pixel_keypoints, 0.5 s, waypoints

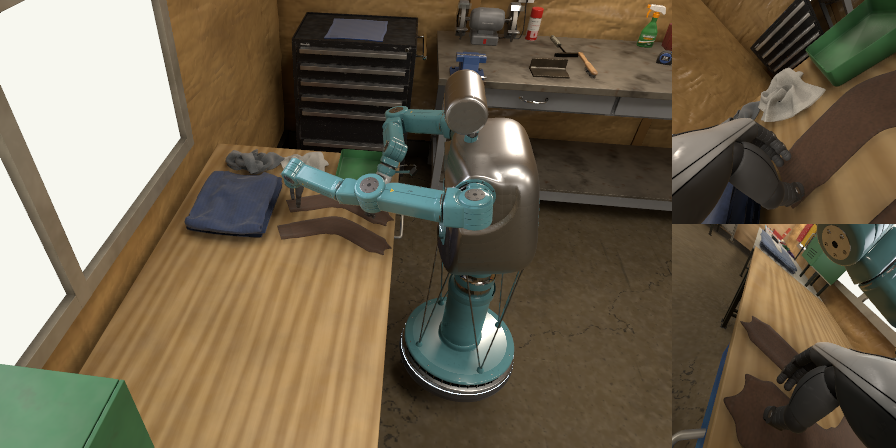R 144 -46 1812, -1 77 64, -65 48 -59, 36, tips 16 22 124, 21 72 125, 4 72 125. L -142 -87 1858, -1 77 64, 21 63 -75, 35, tips 16 -22 124, 21 -72 125, 4 -72 125. Base. Camera 1979, 1 -77 -64

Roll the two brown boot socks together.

R541445508545479509534493506t500500500i500500500m500500500 L460429507t500500500i500500500m500500500 B500500500
